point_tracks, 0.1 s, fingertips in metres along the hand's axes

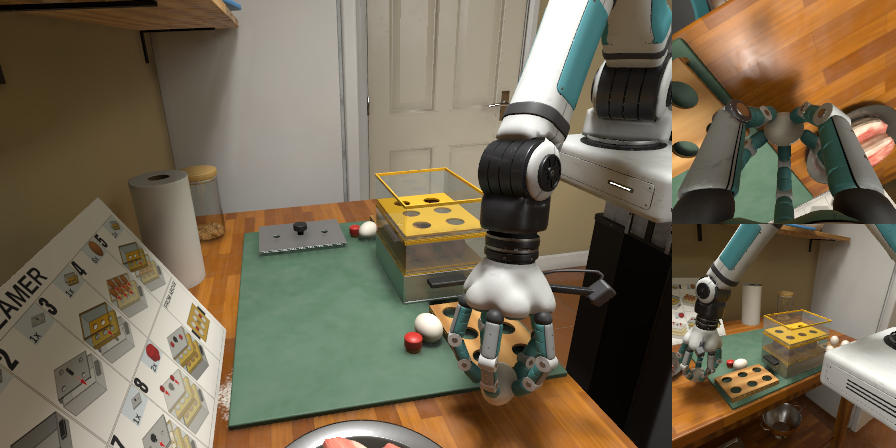R 204 187 541, -1 98 18, -95 4 -31, 40, tips 0 -28 147, 24 -7 147, 17 24 147, -15 22 147, -27 -8 147. Base. Camera 459, -4 -92 -38
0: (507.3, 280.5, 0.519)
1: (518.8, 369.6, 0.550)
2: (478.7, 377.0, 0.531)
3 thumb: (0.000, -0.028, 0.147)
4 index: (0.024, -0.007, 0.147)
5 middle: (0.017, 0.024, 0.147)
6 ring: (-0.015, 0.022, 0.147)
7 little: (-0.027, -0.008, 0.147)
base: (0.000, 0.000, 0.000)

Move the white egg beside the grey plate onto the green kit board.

0: (510.6, 271.1, 0.525)
1: (520.9, 357.8, 0.558)
2: (488.1, 362.2, 0.550)
3 thumb: (0.000, -0.015, 0.141)
4 index: (0.010, -0.002, 0.140)
5 middle: (0.005, 0.007, 0.137)
6 ring: (-0.007, 0.009, 0.140)
7 little: (-0.009, -0.002, 0.138)
